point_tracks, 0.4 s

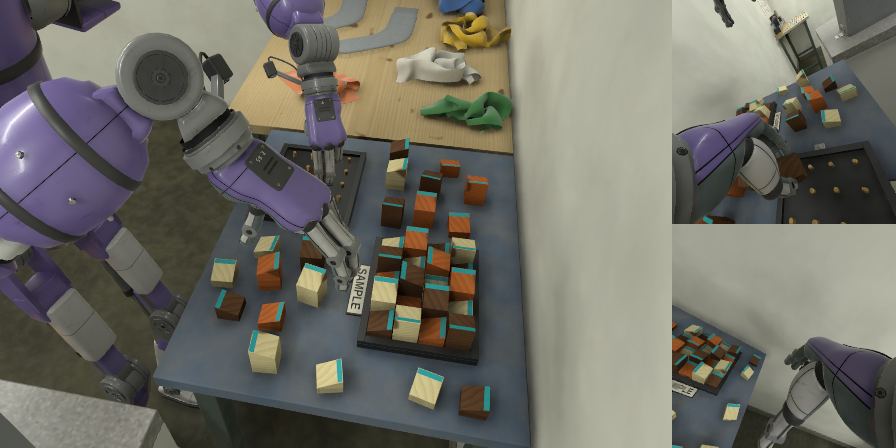R -41 28 567, 1 70 71, 94 23 -24, 96, tips 15 -12 123, 21 106 124, 4 106 125, -13 107 122. L -28 -100 988, 1 70 72, -22 -70 68, 33, tips 15 -22 124, 24 -70 125, 7 -70 125, -10 -43 56. Base. Camera 730, -1 -70 -71
0: (288.4, 160.3, 0.482)
1: (247.3, 236.0, 0.581)
2: (348.1, 262.6, 0.553)
3: (0.015, -0.012, 0.123)
4: (0.021, 0.106, 0.124)
5: (0.004, 0.106, 0.125)
6: (-0.013, 0.107, 0.122)
10: (317.7, 114.4, 0.903)
11: (317.2, 160.2, 1.006)
12: (322.8, 178.0, 0.970)
13: (0.015, -0.022, 0.124)
14: (0.024, -0.070, 0.125)
15: (0.007, -0.070, 0.125)
16: (-0.010, -0.043, 0.056)
base: (0.000, 0.000, 0.000)

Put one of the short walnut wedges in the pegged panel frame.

0: (288.4, 160.1, 0.481)
1: (247.4, 235.9, 0.581)
2: (348.2, 262.5, 0.553)
10: (342.0, 94.1, 0.963)
11: (343.3, 141.4, 1.062)
12: (340.9, 153.1, 1.036)
13: (0.017, -0.046, 0.118)
14: (0.022, -0.059, 0.123)
15: (0.006, -0.060, 0.122)
16: (-0.010, -0.043, 0.055)
